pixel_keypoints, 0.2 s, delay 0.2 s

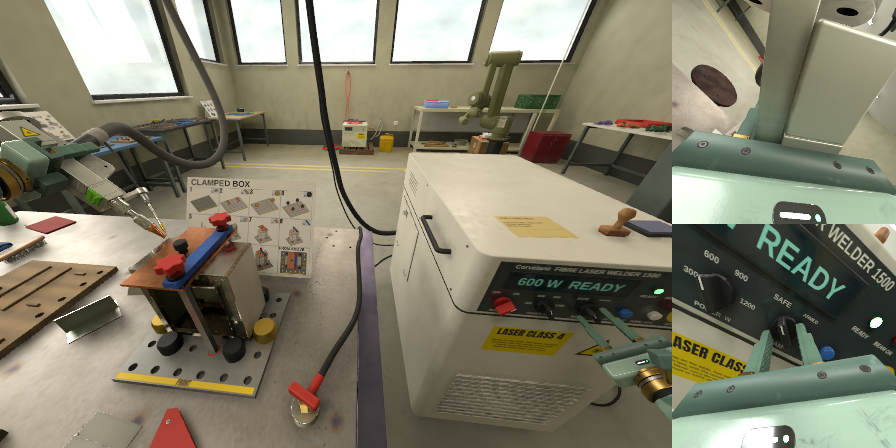R 592 216 512, 9 -51 85, 71 -57 -42, 34. L -543 -145 487, 11 -51 86, 71 -57 -42, 48. Base. Head 9 31. Camera 514, 0 -85 -52

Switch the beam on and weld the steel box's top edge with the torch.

R816726498744647498771633498 L178425492255384497249411489 B500500500 E501500
